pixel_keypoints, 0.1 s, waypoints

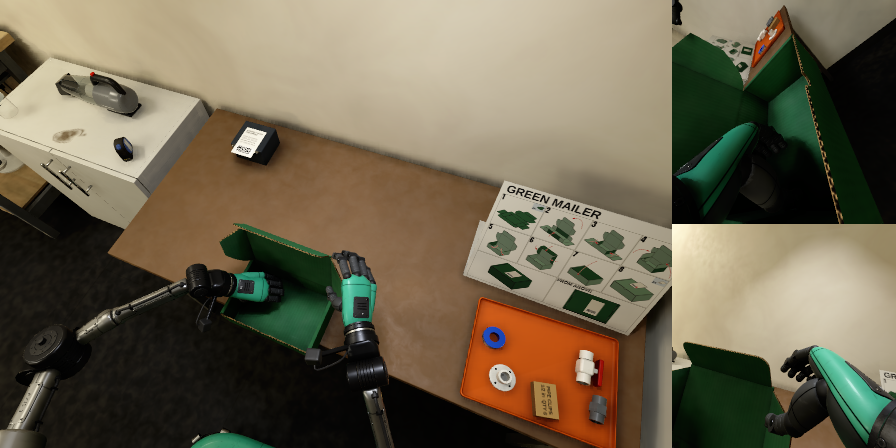R -4 108 813, -37 -31 88, 24 -94 -23, 63, tips 15 7 124, 21 85 125, 4 85 125, -13 86 122, -27 86 109. L -202 205 1058, 10 28 95, -99 -2 11, 62, tips 15 -8 124, 21 -85 125, 4 -86 125, -13 -86 122, -27 -88 109. Base. Camera 1027, -7 -48 -87

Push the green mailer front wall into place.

R495644467484632481494583492t500501500i500500500m500500500r500500500l500502500 L415601510413607508443610509t500501500i501498500m500500500r500500500l500501500 B499500500
